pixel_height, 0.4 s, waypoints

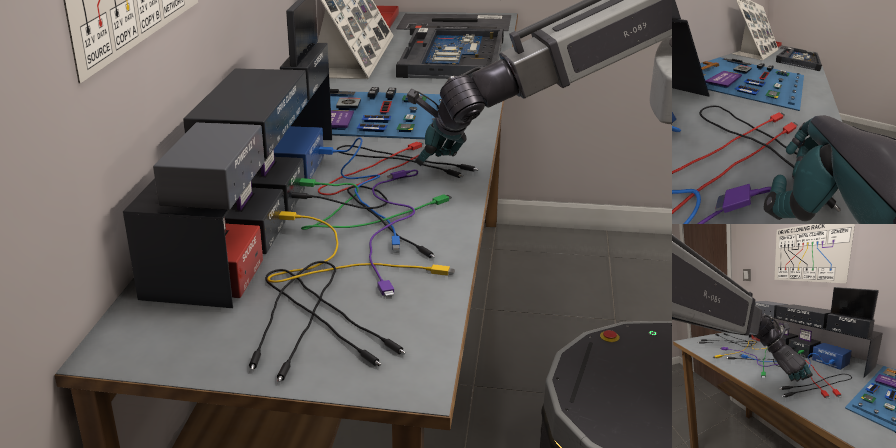R 150 747 1736, -45 89 12, 35 5 93, 16, tips 17 23 104, 17 72 106, 6 37 87, -9 31 78, -18 32 70. Base. Camera 777, -2 46 89, 100 4 0

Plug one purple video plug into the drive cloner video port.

R421159028500500500499t500499500i500500500m500500501r500500499l500500501
